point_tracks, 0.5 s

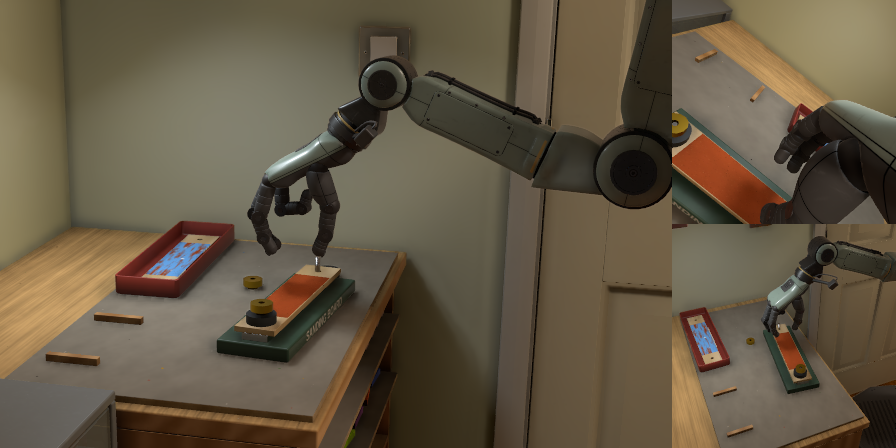R -57 27 1556, -2 96 26, -98 -7 20, 47, tips 19 23 148, 31 89 150, 8 90 150, -13 48 79. Camera 1407, 2 -96 -27
0: (295.4, 158.5, 1.524)
1: (317.9, 243.6, 1.549)
2: (271.6, 240.0, 1.562)
3: (0.019, 0.023, 0.148)
4: (0.031, 0.089, 0.150)
5: (0.008, 0.090, 0.150)
6: (-0.013, 0.048, 0.079)

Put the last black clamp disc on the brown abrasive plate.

0: (318.0, 149.7, 1.637)
1: (339.5, 226.7, 1.674)
2: (294.8, 227.9, 1.664)
3: (0.019, 0.022, 0.148)
5: (0.008, 0.089, 0.150)
